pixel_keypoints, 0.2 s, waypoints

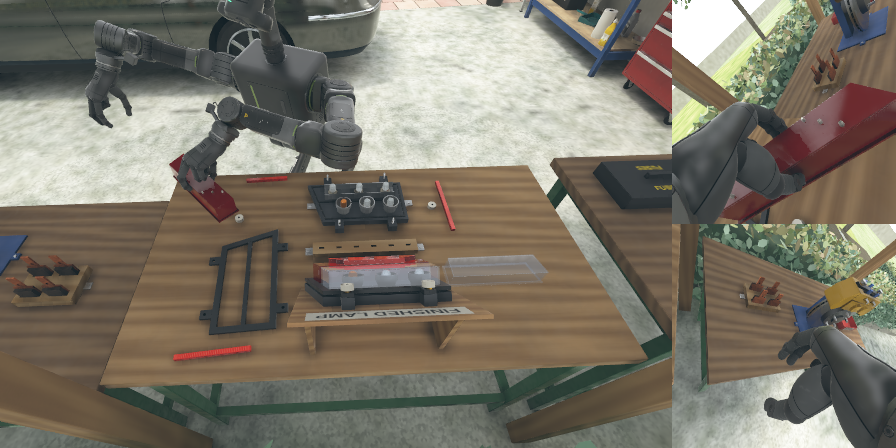R -681 -332 1019, 1 62 78, -57 65 -51, 55, tips 15 12 124, 23 81 125, 6 81 125, -10 41 66, -21 39 60. L -388 -120 932, -19 74 65, 72 -35 61, 54, tips 17 -12 124, 23 -81 126, 7 -81 125, -10 -43 56, -22 -42 50. Base. Camera 783, -1 -63 -77

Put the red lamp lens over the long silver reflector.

R260285500291333498273348503t500500500i500501500m500500500r500500499l500500500 L361380500373432495354440505t501482497i499509499m499508498r500500501l501501501 B499501500
